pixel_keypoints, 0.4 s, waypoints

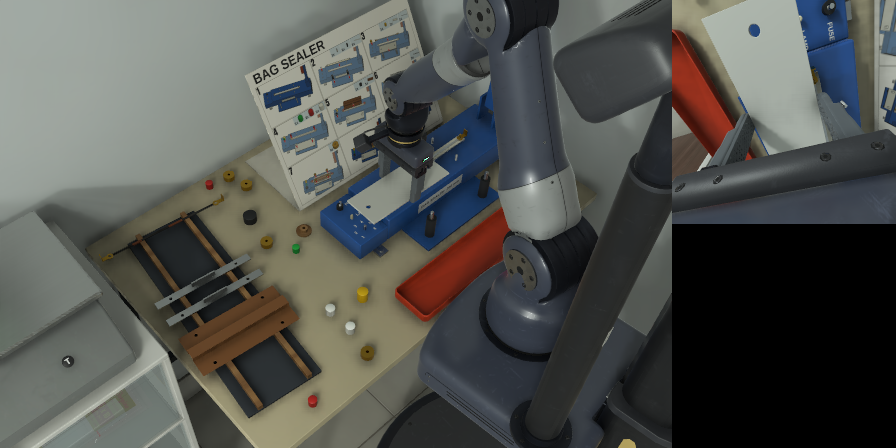R 122 -78 1453, 0 65 76, -65 -58 49, 74. Base. Camera 1185, 0 -65 -76

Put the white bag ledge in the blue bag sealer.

R620358509628444511597408507
